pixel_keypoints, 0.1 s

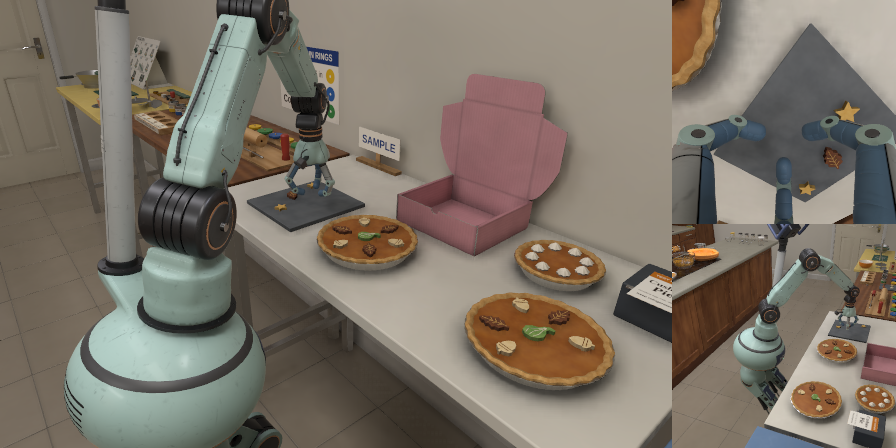R -61 -83 1286, 2 89 45, -73 -30 61, 43, tips 0 -30 132, 26 15 133, -26 15 132. Base. Camera 564, -1 -89 -45

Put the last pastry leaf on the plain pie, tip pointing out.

R463382537473448536457440535t500500500i500500500m500500500 B500500500
